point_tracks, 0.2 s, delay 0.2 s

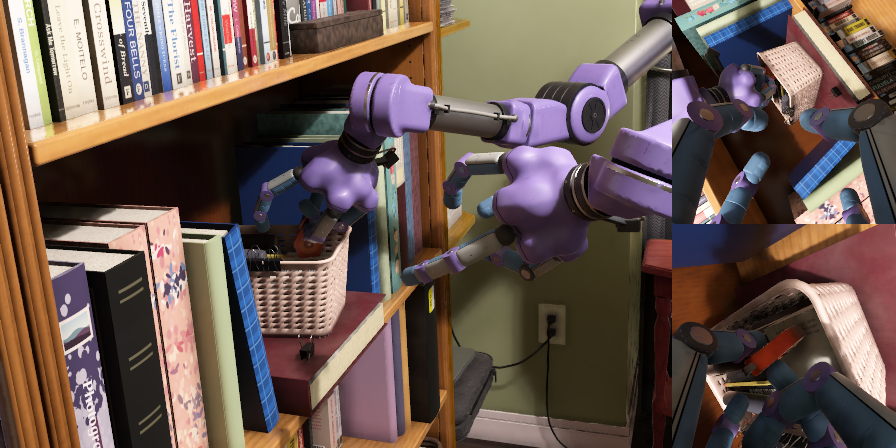R -46 21 1367, -41 71 58, -2 62 -78, 9, tips 0 -37 180, -26 0 114, 0 -8 161, -70 0 179. L 163 0 1041, -50 17 85, 54 83 15, 50, tips 0 35 179, 35 0 179, 0 -35 179, -110 0 179. Camera 1426, -7 -96 -28
0: (337.2, 180.7, 1.298)
1: (306.1, 230.7, 1.379)
2: (305.2, 242.5, 1.356)
3: (0.000, -0.037, 0.180)
4: (-0.026, 0.000, 0.114)
5: (0.000, -0.008, 0.161)
6: (-0.070, 0.000, 0.179)
10: (541.3, 204.0, 0.939)
11: (486.0, 247.4, 1.046)
12: (456.0, 199.0, 1.036)
13: (0.000, 0.035, 0.179)
14: (0.035, 0.000, 0.179)
15: (0.000, -0.035, 0.179)
16: (-0.110, 0.000, 0.179)

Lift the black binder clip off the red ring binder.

0: (336.8, 180.7, 1.299)
1: (306.2, 229.5, 1.382)
2: (305.0, 244.5, 1.353)
3: (0.000, -0.043, 0.179)
5: (0.000, -0.006, 0.165)
6: (-0.070, 0.000, 0.178)
10: (541.4, 203.6, 0.940)
11: (486.1, 247.2, 1.046)
12: (456.0, 199.0, 1.036)
14: (0.034, 0.000, 0.179)
15: (0.000, -0.034, 0.179)
